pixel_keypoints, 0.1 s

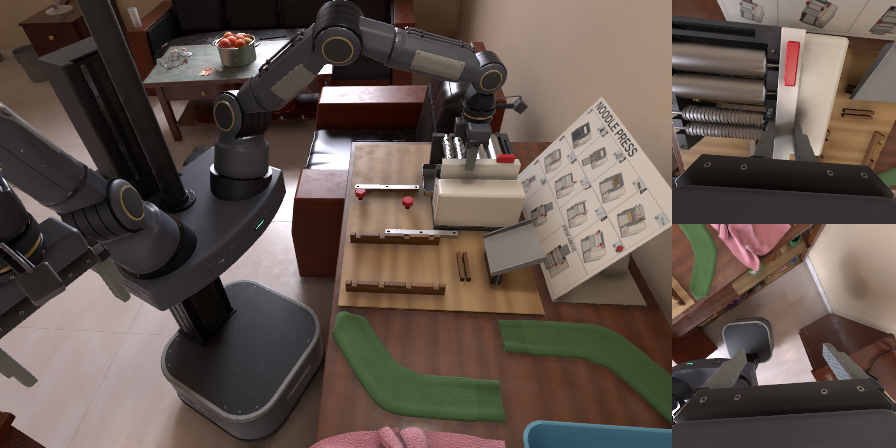R -291 118 469, 6 72 69, -52 62 -59, 110. L 322 -151 1018, 6 72 69, -10 70 -71, 24. Base. Camera 786, -6 -72 -69

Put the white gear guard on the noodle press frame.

R176550500287595500184728500 L638343505631415508629403500 B500500500
